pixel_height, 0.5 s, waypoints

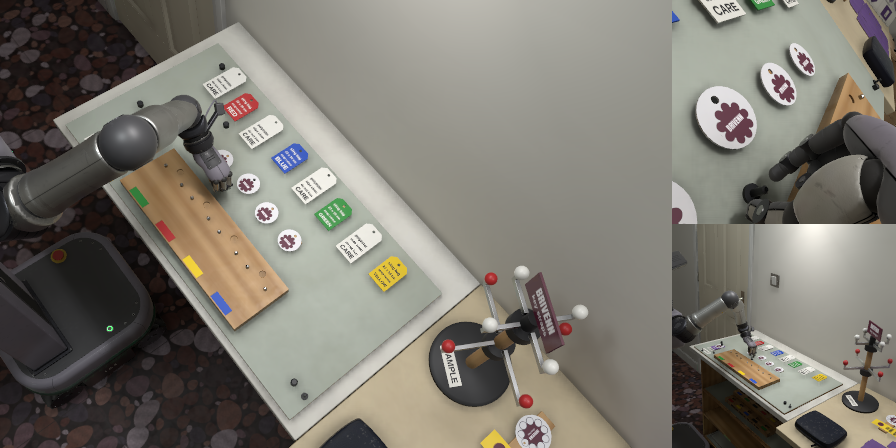R -122 1274 681, 0 100 0, 64 0 -77, 10, tips 13 23 105, 13 55 106, 5 37 62, -8 34 55. Base. Camera 1314, 10 90 42, 99 -11 0

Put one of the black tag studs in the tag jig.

R220183030500500500499t500503500i500497500m500500500r500500500
